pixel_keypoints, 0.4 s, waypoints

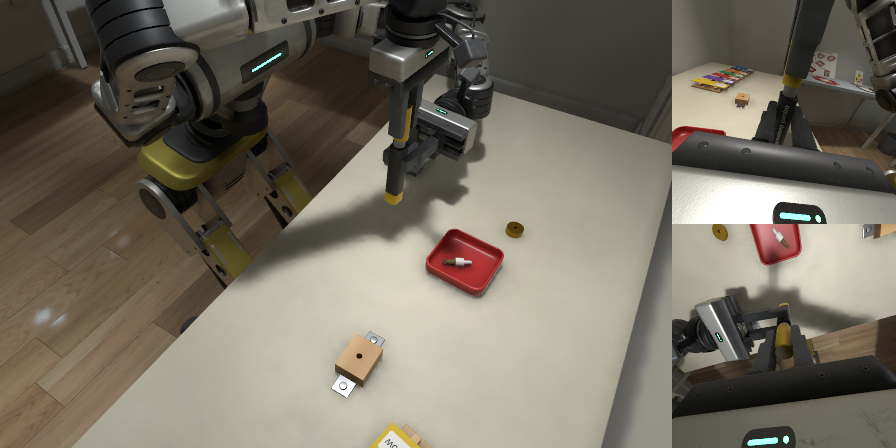R 90 -135 657, 0 69 72, -62 57 -54, 20. L 91 -94 705, -65 55 -52, -76 -47 45, 21. Base. Camera 570, -1 -69 -73

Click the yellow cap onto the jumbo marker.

R575223504569346495561356512 L606344499555396494567405506 B500500500
